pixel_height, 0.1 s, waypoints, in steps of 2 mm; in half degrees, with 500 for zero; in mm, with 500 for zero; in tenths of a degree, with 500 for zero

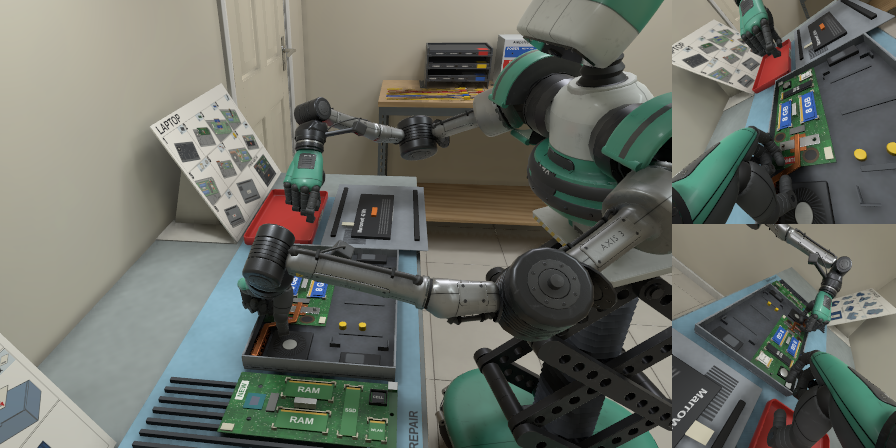R -55 453 890, -1 100 -1, -12 -1 -99, 23, tips 16 20 106, 17 74 108, 6 43 74, -10 40 66, -22 39 60. L -100 506 611, 2 100 0, 28 -1 -96, 5, tips 17 -32 106, 18 -62 108, 6 -43 74, -10 -40 66, -22 -39 60. Base. Camera 1330, -1 47 88, 100 2 0

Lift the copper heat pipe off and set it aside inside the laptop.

R313217439500501499499t500500500i500500500m500500500r500500501l500500500 L280327409500499500499t500500500i499500499m500500500r500500500l500500499 B501500500
